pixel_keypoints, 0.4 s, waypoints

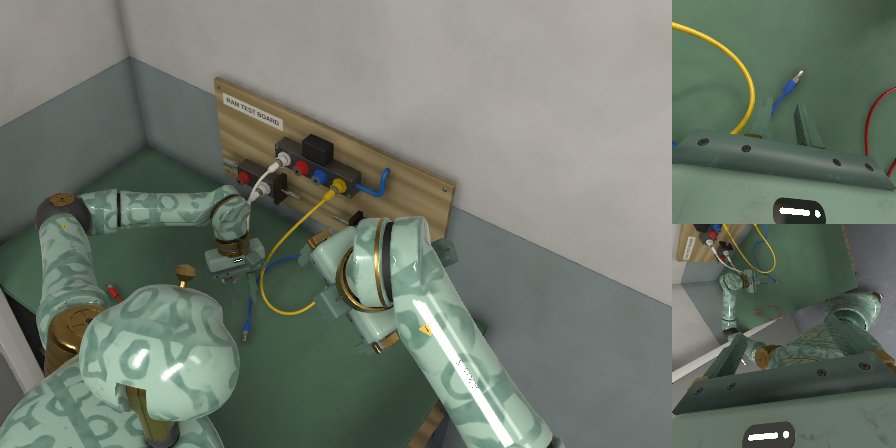R 1 89 792, -24 27 93, 55 83 -10, 110. L -189 154 1406, 10 88 47, -93 25 -27, 31. Base. Camera 1943, 2 -71 -70

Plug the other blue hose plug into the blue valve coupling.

R529583500 L403578513397656512423646511 B500500500
